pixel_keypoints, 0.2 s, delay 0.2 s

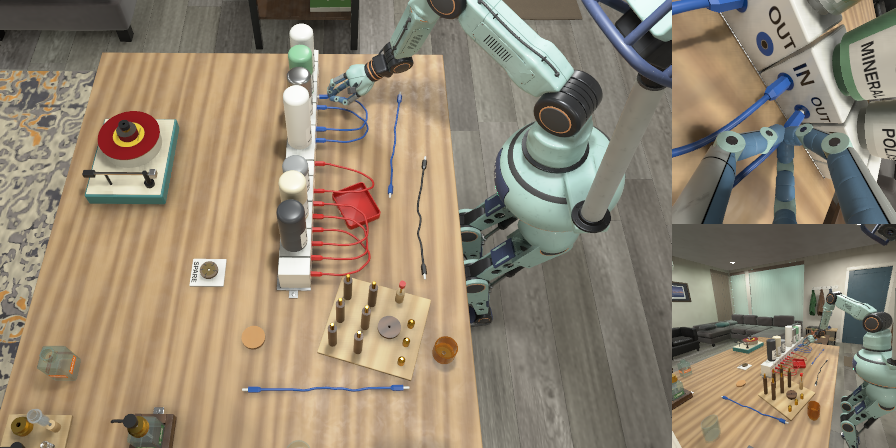R -11 -395 1869, -75 32 58, -33 -94 10, 0, tips 0 -6 145, 4 4 143, -9 7 145. Base. Camera 1469, 0 -50 -87

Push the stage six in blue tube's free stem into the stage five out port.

R521281501493312500490303500t500512493i497496498m517488487 B500500500
